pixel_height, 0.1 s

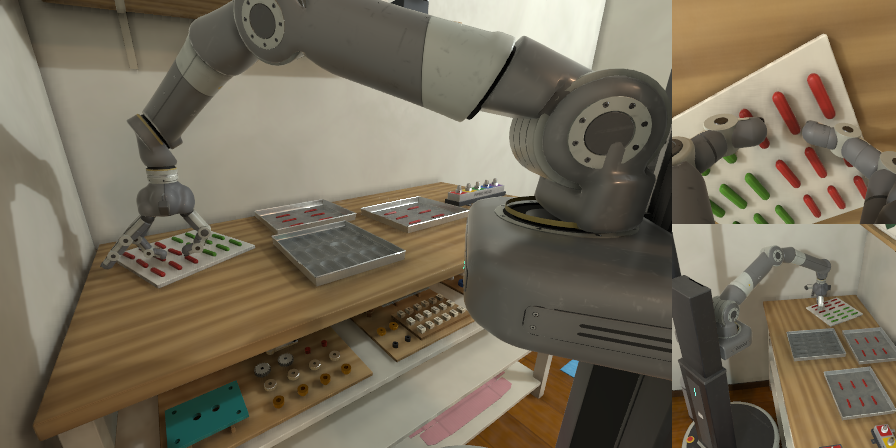R -387 292 664, -5 100 -2, -92 -5 -38, 30, tips 0 -27 158, 30 125 157, 0 26 160, -30 125 157. Base. Camera 332, -1 32 95, 100 3 0

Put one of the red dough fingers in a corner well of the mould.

R175262024500500500493t500503500i500500500m500495500r500500500 B500500500
